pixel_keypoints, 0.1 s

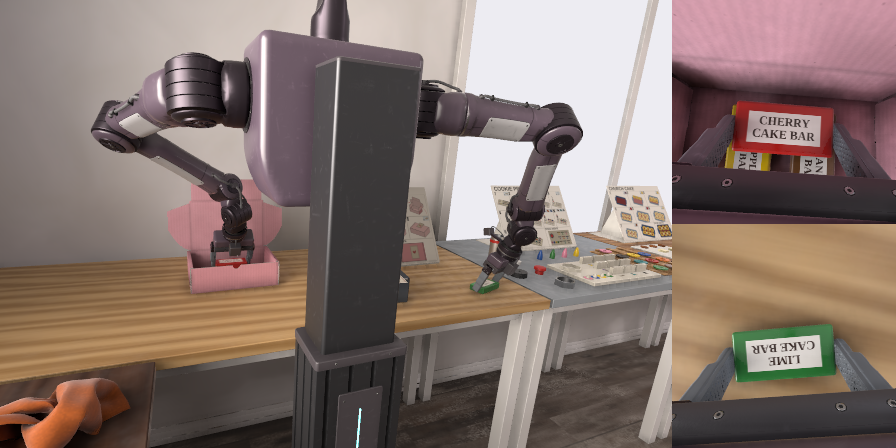R 475 190 1223, -30 81 51, 78 -10 61, 94. L -326 116 1202, -26 70 67, 92 -4 39, 94. Base. Camera 1261, 6 -97 -23

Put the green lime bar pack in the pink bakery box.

R668544500639593502657584498 L398518500412555499378559502 B500500500
